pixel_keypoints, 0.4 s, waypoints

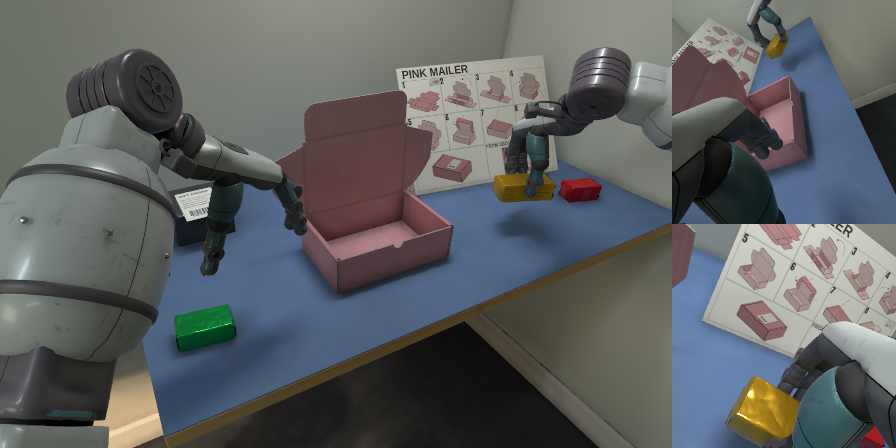R 379 -90 926, 1 84 54, -8 -53 84, 47, tips 22 23 153, 30 90 155, 6 91 155. L -111 25 637, 0 84 55, -74 37 -56, 119, tips 21 14 152, 29 -130 153, 6 -130 154. Base. Camera 541, 0 -84 -54

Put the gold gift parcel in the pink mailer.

R666338463664435475644419456t501515498i500492499m500495499 L410408500377555502458499498t501499501i500500501m500500500 B500500500
